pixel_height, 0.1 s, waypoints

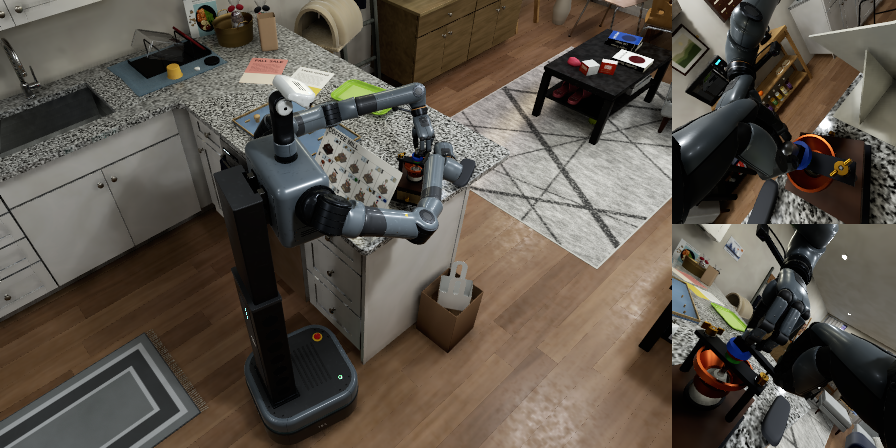R 366 1283 1610, 3 82 57, 4 -57 82, 0, tips 18 37 123, 24 48 123, 6 56 125, -14 43 56. L 300 1272 1647, 0 100 0, -36 0 93, 24, tips 19 -25 124, 25 -64 124, 6 -66 124, -13 -42 57. Base. Camera 1494, -2 71 70, 100 2 0

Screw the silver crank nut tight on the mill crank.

R436157210500500500500t500510497i500497498m500487492r500500500 L418149222500456500496t499496499i500499500m500500500r500500500 B500500500
